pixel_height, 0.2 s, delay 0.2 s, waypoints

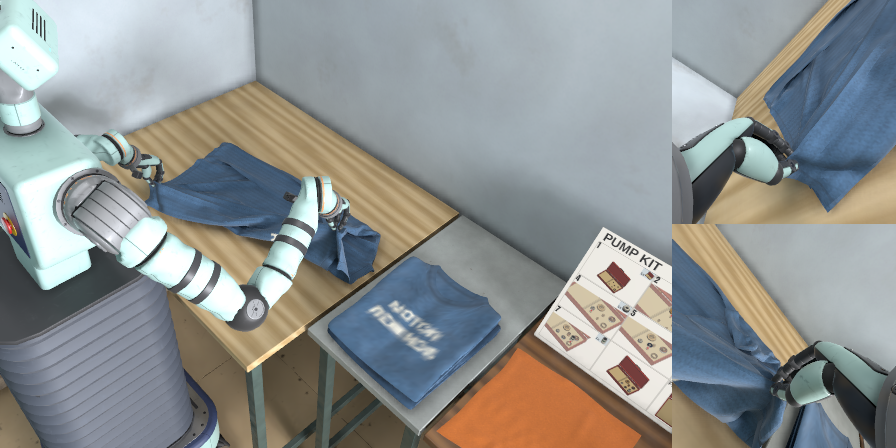R 48 1030 1063, 0 100 1, 61 -1 80, 0, tips 14 35 104, 18 46 105, 4 44 104. L -458 1126 1312, 0 100 0, -54 0 -84, 2, tips 15 -34 103, 18 -49 105, 4 -48 105. Base. Camera 1174, 3 69 72, 100 -5 0

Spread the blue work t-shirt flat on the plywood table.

R333224152500501500500t502517492i498487494m500497498 L152181048500500500498t500484493i499512495m499505497 B501500500
